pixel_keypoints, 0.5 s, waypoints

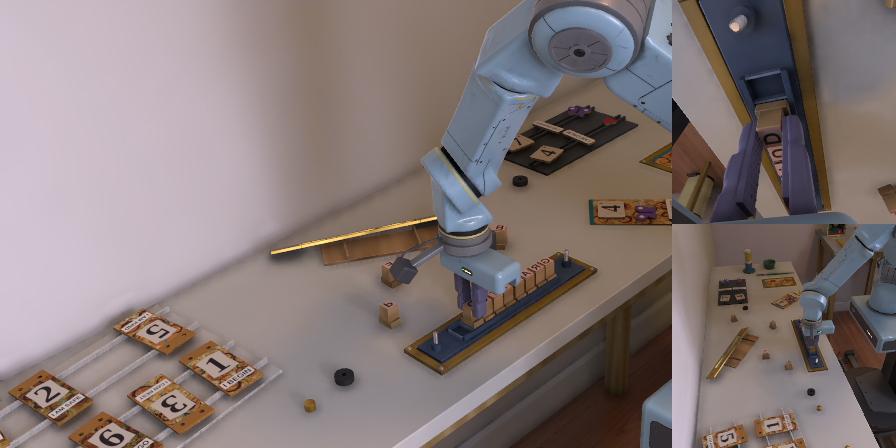R 173 102 1275, 11 86 51, -63 -34 70, 16. Camera 788, -11 -86 -50

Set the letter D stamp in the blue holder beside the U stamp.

R625504503643631499617609506
